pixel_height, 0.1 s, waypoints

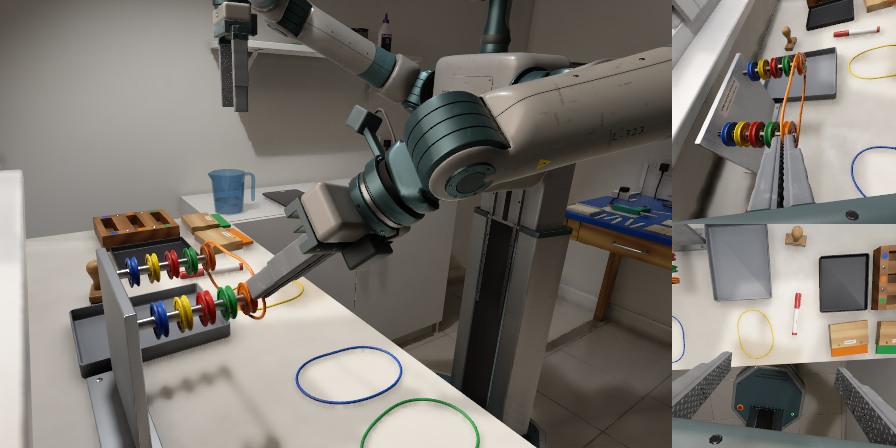R -194 45 864, 0 100 0, -39 0 92, 128. L -73 220 444, -67 67 32, 61 24 76, 2. Camera 413, 1 31 95, 100 -4 0

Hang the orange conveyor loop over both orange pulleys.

R233102368500500500500 L258286190500504500498
